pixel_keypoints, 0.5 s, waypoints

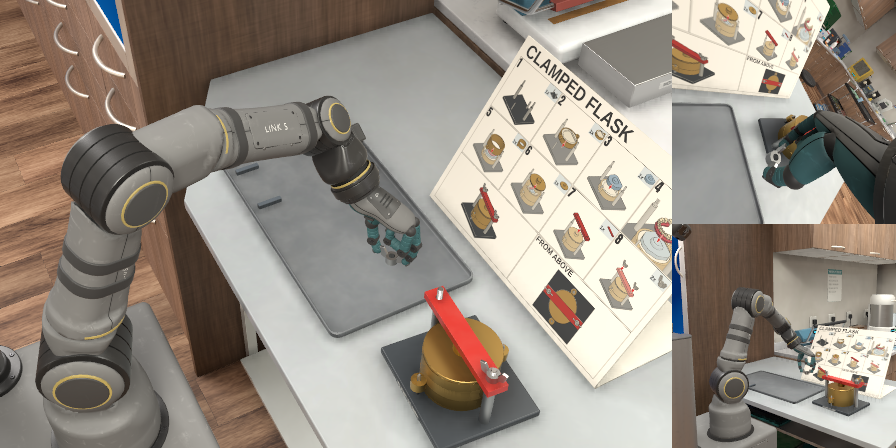R 77 39 1244, 0 70 72, 87 36 -34, 19, tips 13 17 104, 12 60 105, 5 38 53. Base. Camera 1038, 0 -70 -72

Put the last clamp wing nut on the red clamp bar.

R600456444583555443602557453t500511498i501490498m500500501
